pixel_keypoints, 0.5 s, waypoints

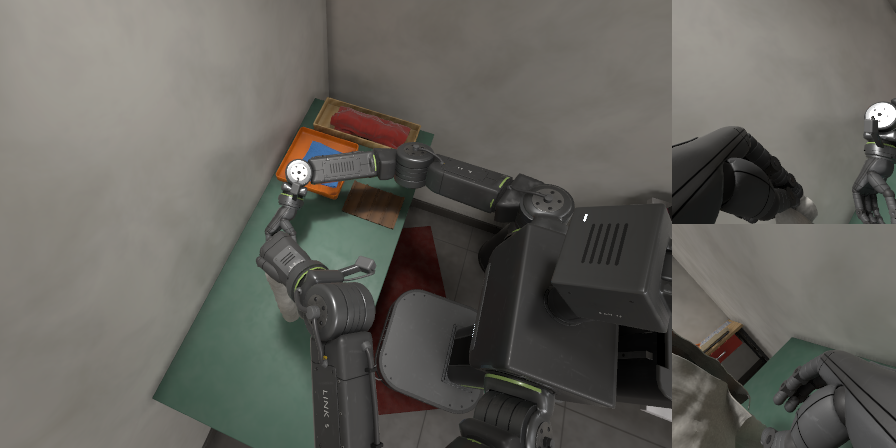R -121 73 822, 36 93 -5, -93 36 8, 23, tips 13 23 104, 18 58 105, 3 61 105, -10 60 102, -23 62 91. L -91 51 584, -23 14 96, 65 75 4, 0, tips 12 -36 104, 19 -38 104, 5 -42 106, -11 -39 103, -24 -40 92. Base. Camera 1783, -1 -39 -92

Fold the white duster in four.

R431496485458560482439570484t499495500i500502501m500501500r500501500l500500500 L454534500t503479490i497511495m498508496r500500500l500500500 B500500500
